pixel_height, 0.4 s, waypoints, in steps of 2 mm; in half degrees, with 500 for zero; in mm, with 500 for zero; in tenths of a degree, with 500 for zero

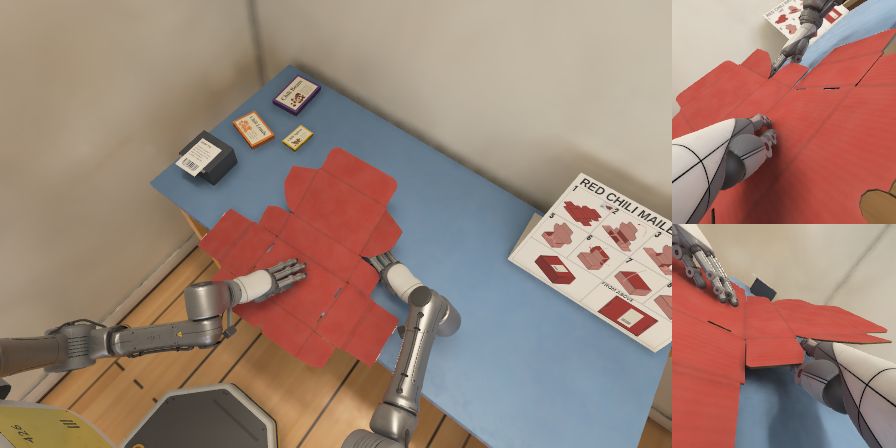R 168 1047 352, -17 94 28, -50 -33 80, 40, tips 30 104 101, 28 156 103, 5 165 110, -19 156 106. L -140 1058 313, 15 98 10, -82 18 -55, 37, tips 32 -108 96, 29 -154 105, 4 -168 107, -19 -157 105. Base. Camera 1828, 3 89 45, 100 -3 0

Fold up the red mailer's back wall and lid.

R373283400501480507501t500499501i501502498m500500500r500500500 L270296380497500506504t497511513i499502503m502510510r500504504 B500500500
